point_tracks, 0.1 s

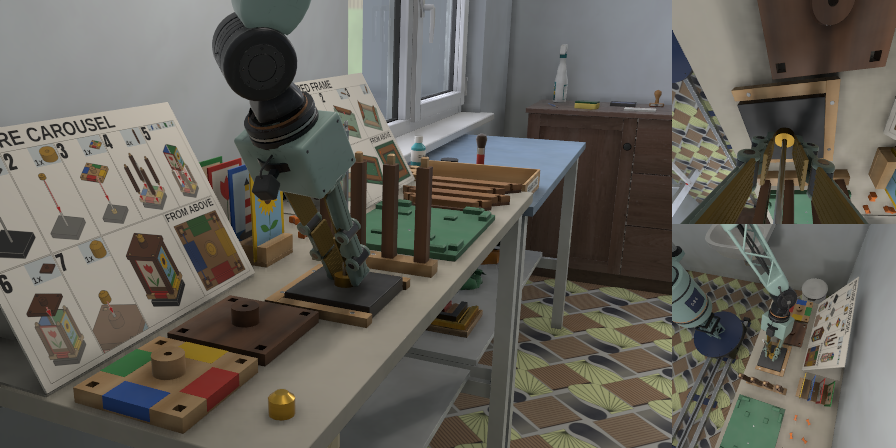R 12 57 1012, 31 74 59, -76 -17 62, 30. Camera 384, 0 -96 -27
0: (315.5, 198.8, 0.941)
1: (357.0, 266.5, 0.996)
2: (329.8, 259.1, 1.028)

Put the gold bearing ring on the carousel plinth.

0: (315.5, 198.8, 0.941)
1: (365.2, 268.7, 0.987)
2: (322.2, 257.0, 1.037)
